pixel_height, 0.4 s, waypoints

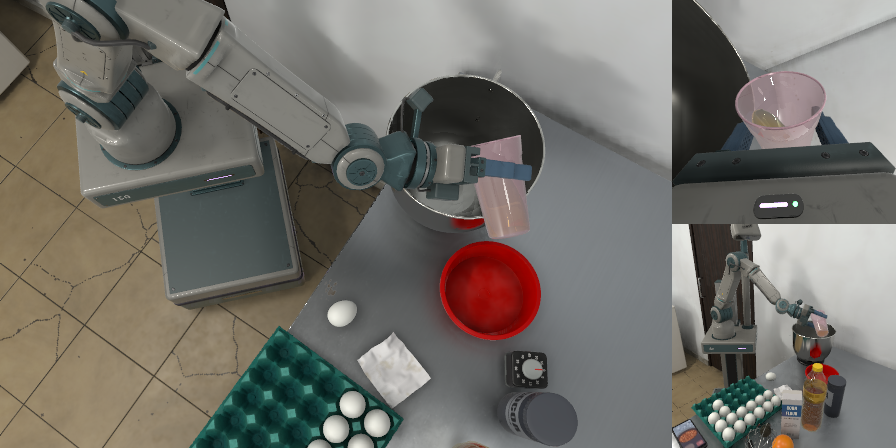R 216 720 291, 95 31 0, 29 -91 -29, 71. Camera 1009, -3 96 29, 100 4 0

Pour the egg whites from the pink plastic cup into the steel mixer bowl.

R503172285480493499499
